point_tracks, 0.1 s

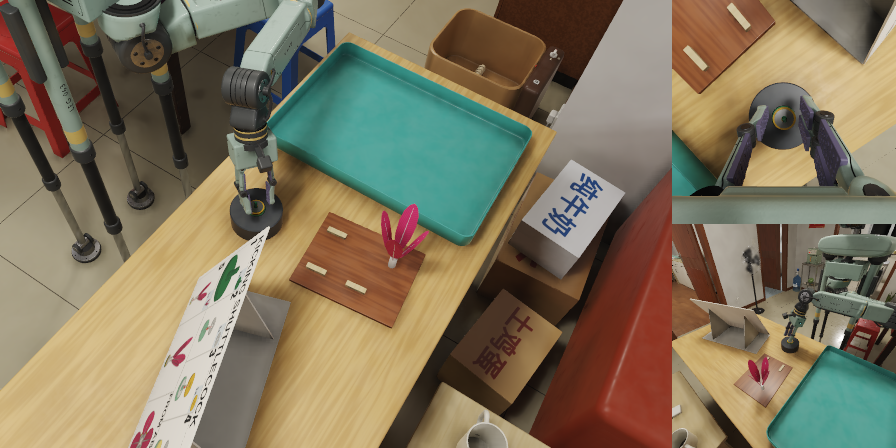R -159 -53 1241, 0 77 64, -91 26 -31, 40. Base. Camera 1115, 8 -54 -84
0: (251.6, 146.9, 1.165)
1: (270.7, 193.4, 1.251)
2: (242.8, 200.6, 1.232)
base: (0.000, 0.000, 0.000)

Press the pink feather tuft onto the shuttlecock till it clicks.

0: (260.0, 142.6, 1.157)
1: (281.1, 191.1, 1.236)
2: (255.2, 198.9, 1.220)
